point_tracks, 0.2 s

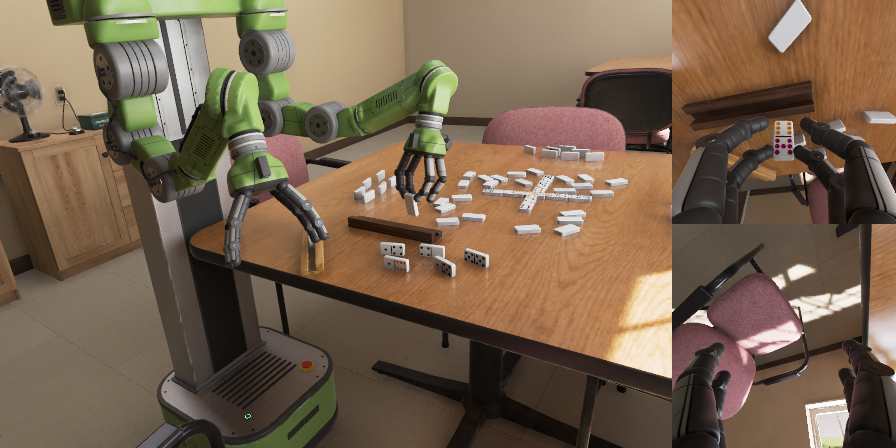R -94 34 778, 29 96 -4, 87 -25 42, 126, tips 18 -74 147, 18 74 147, -18 74 147, -18 -74 147. L 185 -68 1126, -14 98 17, 63 22 -75, 34, tips 18 25 147, 18 -25 146, -18 -19 146, -18 19 147. Camera 1219, -9 -93 -36
0: (254.7, 172.6, 0.782)
1: (231.6, 257.4, 0.747)
2: (316.9, 232.9, 0.808)
3: (0.018, -0.074, 0.147)
4: (0.018, 0.074, 0.147)
5: (-0.018, 0.074, 0.147)
6: (-0.018, -0.074, 0.147)
10: (424.5, 141.0, 1.105)
11: (424.5, 195.5, 1.106)
12: (407.0, 191.4, 1.146)
13: (0.018, 0.025, 0.147)
14: (0.018, -0.025, 0.146)
15: (-0.018, -0.019, 0.146)
16: (-0.018, 0.019, 0.147)

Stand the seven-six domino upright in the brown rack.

0: (254.7, 172.5, 0.782)
1: (231.6, 257.3, 0.747)
2: (316.9, 232.9, 0.808)
10: (417.7, 142.3, 1.144)
11: (416.1, 194.5, 1.134)
12: (397.3, 190.9, 1.170)
13: (0.018, 0.025, 0.146)
15: (-0.018, -0.001, 0.140)
16: (-0.018, 0.001, 0.140)
